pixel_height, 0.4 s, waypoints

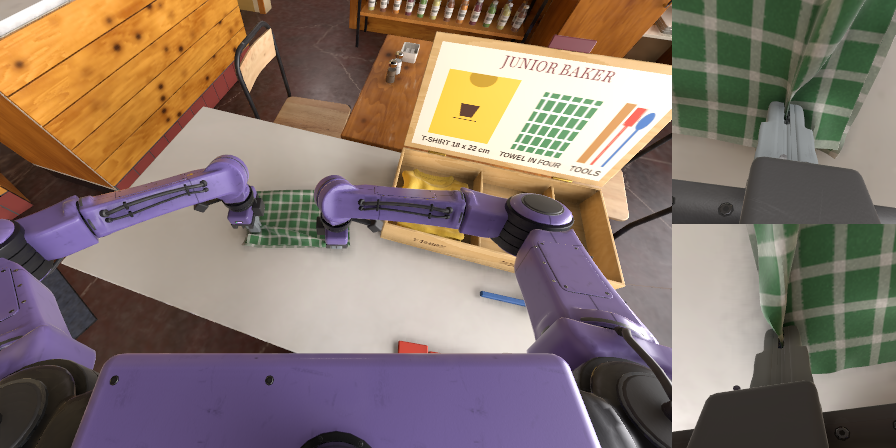R 1 624 298, 0 100 2, 0 -2 100, 2. L -222 624 348, 0 100 0, 0 0 -100, 3. Base. Head 0 60. Camera 640, 0 87 50, 100 0 0

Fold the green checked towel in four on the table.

R335241019501500500499 L254225019500500500502 B500500500 E500499
